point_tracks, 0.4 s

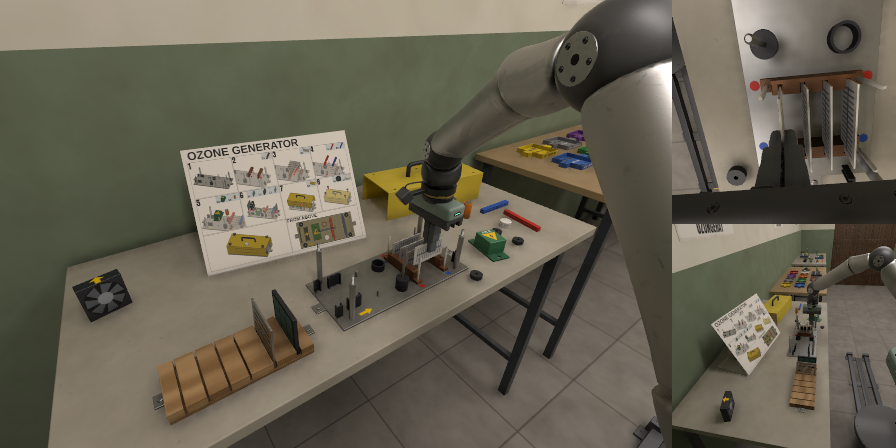R 211 48 762, 1 86 51, -53 -42 74, 1. Base. Camera 511, -1 -86 -51
0: (436.0, 196.4, 0.701)
1: (432.0, 246.5, 0.755)
2: (425.3, 242.2, 0.770)
base: (0.000, 0.000, 0.000)

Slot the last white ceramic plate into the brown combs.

0: (435.5, 199.5, 0.705)
1: (431.5, 249.1, 0.759)
2: (425.0, 244.9, 0.773)
